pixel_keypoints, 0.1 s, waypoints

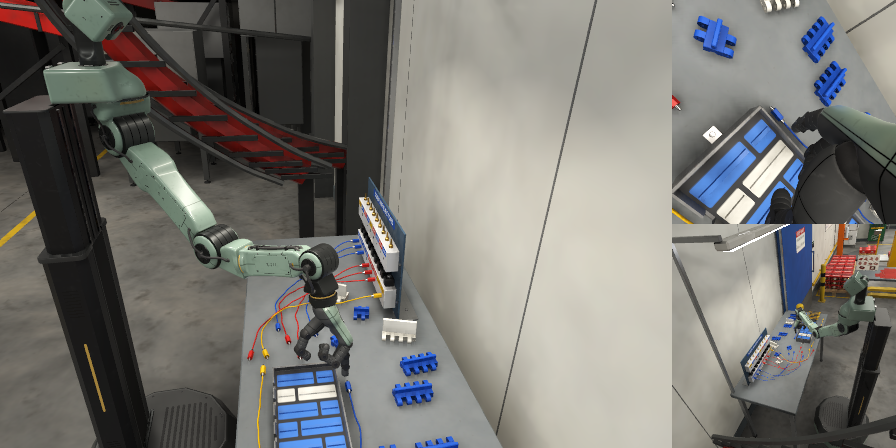R -55 335 1073, -49 87 5, 82 45 35, 49, tips 22 33 129, 31 151 136, 8 52 90, -13 48 80. Base. Camera 885, 1 -90 -43

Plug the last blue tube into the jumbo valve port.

R501650504465708505487721502t500499500i500500500m500500500r500500500 B500500500
